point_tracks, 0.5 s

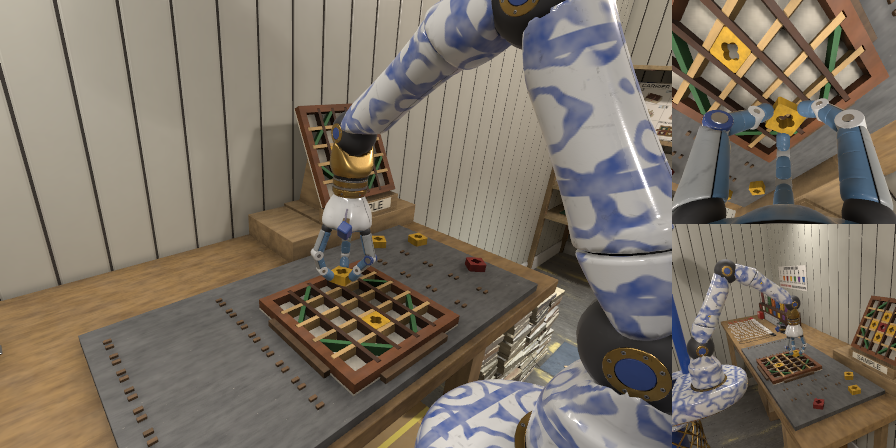R 13 86 716, -7 93 36, -82 -26 51, 35, tips 0 -22 145, 23 13 146, -24 13 146. Base. Camera 452, 4 -92 -39
0: (347.0, 208.4, 0.673)
1: (354.4, 274.2, 0.702)
2: (329.9, 264.9, 0.730)
3: (0.000, -0.022, 0.145)
4: (0.023, 0.013, 0.146)
5: (-0.024, 0.013, 0.146)
base: (0.000, 0.000, 0.000)

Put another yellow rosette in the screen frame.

0: (383.3, 221.2, 0.672)
1: (383.6, 286.7, 0.699)
2: (367.6, 278.0, 0.726)
3: (0.000, -0.021, 0.144)
4: (0.011, 0.011, 0.141)
5: (-0.011, 0.011, 0.142)
